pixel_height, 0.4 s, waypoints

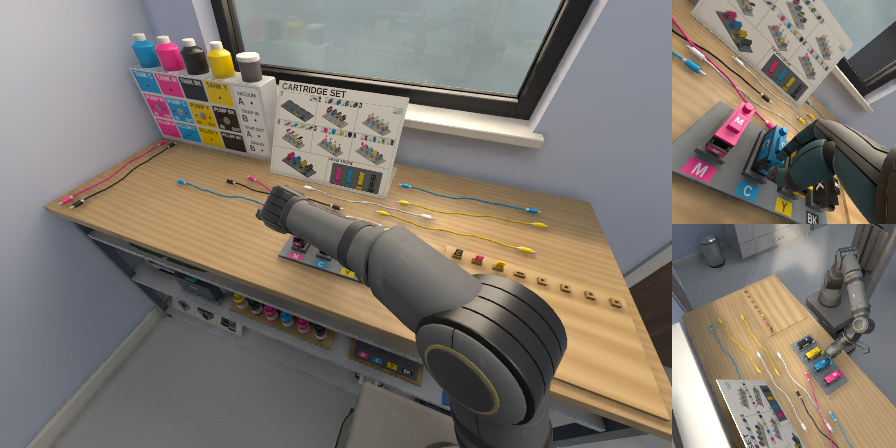R -31 473 405, -1 100 1, 58 0 81, 4, tips 13 27 104, 13 51 104, 5 37 62. Base. Camera 553, 0 72 70, 100 0 0

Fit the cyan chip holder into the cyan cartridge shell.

R338232107499499500502t500500500i499502501m500500500
